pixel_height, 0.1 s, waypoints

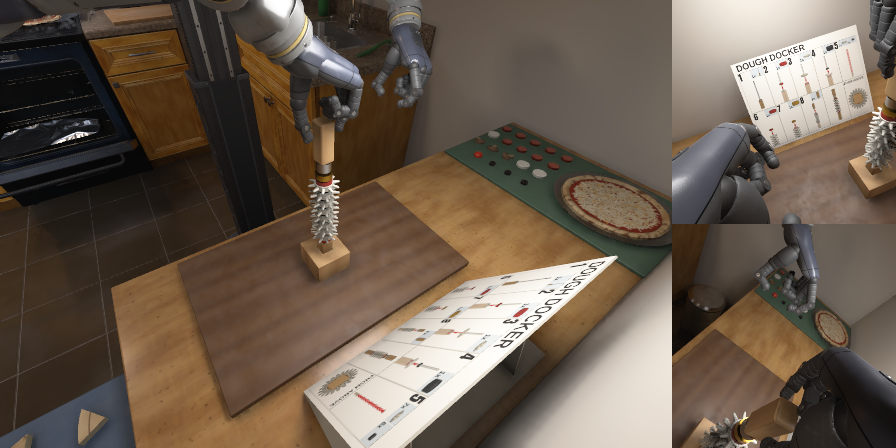R -14 230 418, -1 100 1, 81 0 59, 25, tips 15 19 125, 15 75 125, 6 43 74, -10 40 66, -21 39 59. L 110 269 594, -34 91 -22, -54 0 84, 30, tips 16 -16 107, 16 -78 108, 6 -44 74, -10 -40 66, -22 -39 59. Base. Camera 584, 1 72 69, 100 -2 0

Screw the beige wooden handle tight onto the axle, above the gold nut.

R324127355500459500499t500500500i500499500m500500500r500500500l500500500 L388102316500500500501t500500500i500500500m500500499r500500499l500500500 B500500500
